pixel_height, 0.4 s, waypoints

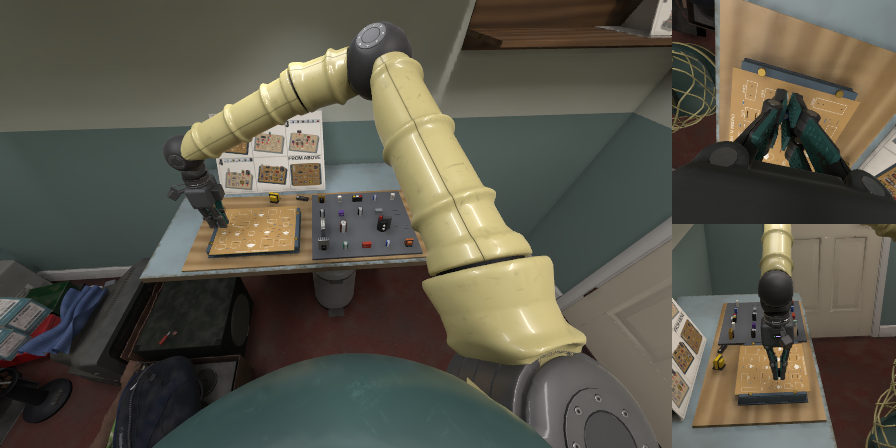R -364 533 529, 1 100 -1, -4 1 100, 5. Camera 628, 0 72 70, 100 0 0

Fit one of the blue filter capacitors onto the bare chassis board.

R218223081500501501495
